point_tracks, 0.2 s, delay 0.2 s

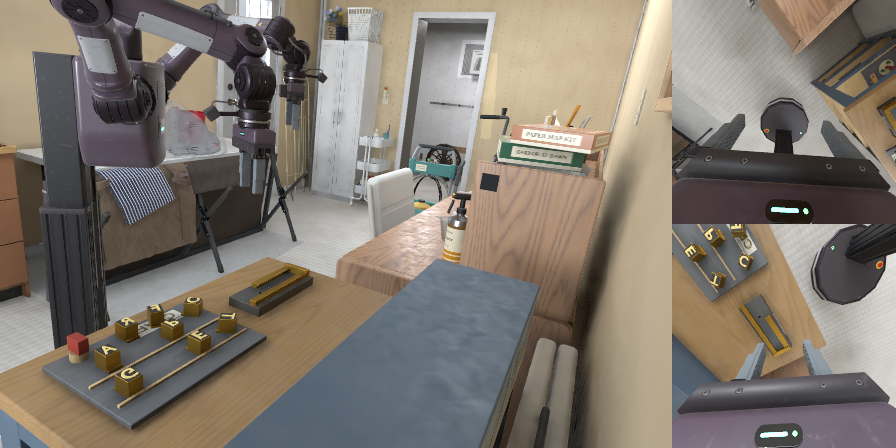R -180 -84 958, -10 95 30, -57 -30 77, 53. L -137 -313 1403, -9 95 30, 24 31 -92, 110. Base. Camera 456, 9 -95 -29
0: (252.6, 126.2, 0.923)
1: (257.8, 187.6, 0.930)
2: (243.2, 179.6, 0.986)
10: (293.5, 82.2, 1.368)
11: (294.3, 124.7, 1.344)
12: (288.1, 120.4, 1.463)
base: (0.000, 0.000, 0.000)

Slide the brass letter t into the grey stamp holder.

0: (243.3, 166.2, 0.859)
1: (254.1, 229.7, 0.879)
2: (229.7, 222.5, 0.909)
10: (293.5, 82.3, 1.369)
11: (294.4, 124.7, 1.345)
12: (288.1, 120.4, 1.464)
base: (0.000, 0.000, 0.001)
